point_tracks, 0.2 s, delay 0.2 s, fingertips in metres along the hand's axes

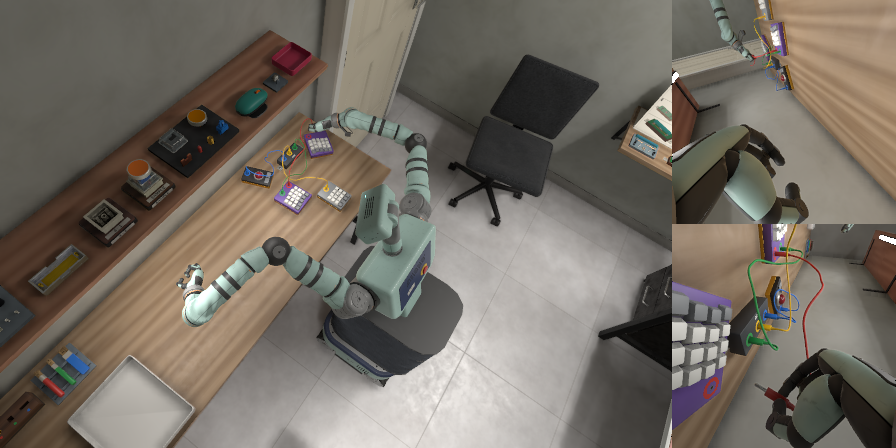R -110 -435 1824, -63 -24 74, -74 45 -49, 0, tips 14 30 90, 16 45 92, 5 38 52. L -501 164 1347, -83 -14 55, -43 79 -45, 14, tips 14 -21 91, 15 -58 91, 5 -37 62. Base. Camera 1533, 12 -46 -88
0: (326.9, 126.8, 1.736)
1: (311.9, 124.1, 1.829)
2: (308.4, 125.6, 1.819)
3 thumb: (0.014, 0.030, 0.090)
4 index: (0.016, 0.045, 0.092)
5 middle: (0.005, 0.038, 0.052)
10: (206.1, 281.0, 1.282)
11: (179.0, 277.4, 1.340)
12: (185.2, 268.7, 1.355)
13 thumb: (0.014, -0.021, 0.091)
14 index: (0.015, -0.058, 0.091)
15 middle: (0.005, -0.037, 0.062)
base: (0.000, 0.000, 0.000)

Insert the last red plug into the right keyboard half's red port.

0: (324.1, 129.8, 1.767)
1: (309.5, 126.3, 1.859)
2: (306.0, 127.9, 1.850)
3 thumb: (0.016, 0.041, 0.084)
4 index: (0.018, 0.035, 0.085)
5 middle: (0.005, 0.038, 0.053)
10: (206.1, 281.0, 1.282)
11: (179.0, 277.4, 1.340)
12: (185.1, 268.8, 1.355)
13 thumb: (0.014, -0.021, 0.090)
